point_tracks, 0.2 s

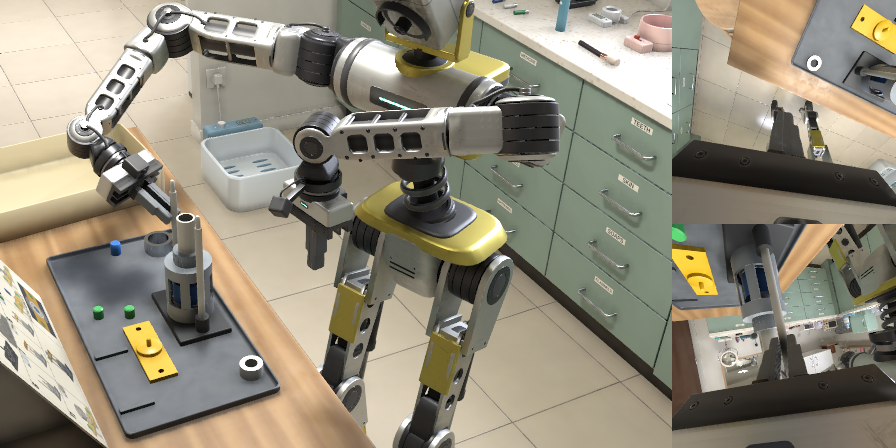R -291 -17 1660, 74 66 -14, 53 -44 72, 10. L -31 55 1453, -3 85 53, -62 -43 65, 0. Camera 1909, 4 -84 -54
0: (119.6, 168.8, 1.676)
1: (162.6, 217.2, 1.649)
2: (174.0, 209.6, 1.671)
10: (316.7, 190.9, 1.389)
11: (310.8, 255.8, 1.459)
12: (318.8, 261.8, 1.446)

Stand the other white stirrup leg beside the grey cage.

0: (119.6, 168.8, 1.676)
1: (160.0, 218.8, 1.644)
2: (176.6, 207.7, 1.676)
10: (316.7, 191.0, 1.389)
11: (310.8, 255.9, 1.459)
12: (318.8, 261.8, 1.446)
